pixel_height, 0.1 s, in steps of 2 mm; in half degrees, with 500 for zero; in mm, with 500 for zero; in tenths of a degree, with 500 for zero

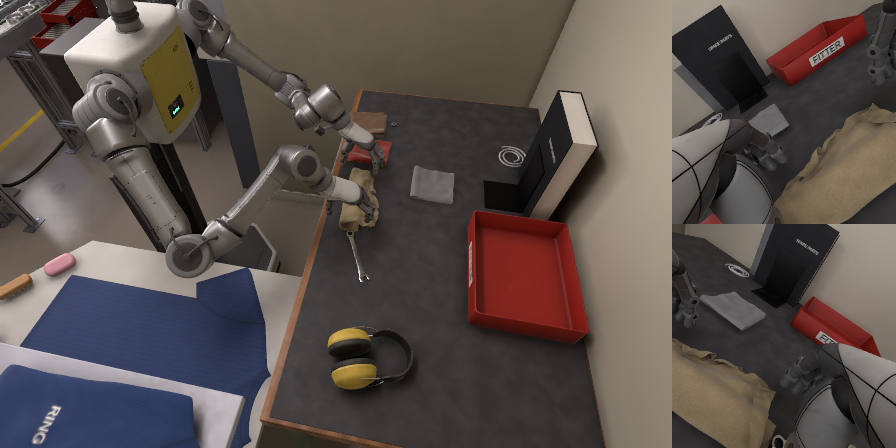R 28 822 701, 4 100 9, 99 -3 -12, 89, tips 10 -2 134, 25 103 136, 6 103 136, -11 104 132. L 68 841 896, 1 100 -9, -97 4 25, 89, tips 10 1 134, 25 -103 136, 7 -103 136, -12 -104 132. Base. Camera 1820, -1 78 62, 100 1 0

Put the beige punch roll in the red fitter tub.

R348210499t500500500i500500500m500500500r500500500 L359167487500500500501t500500500i500500500m500500500r500500500 B500500500
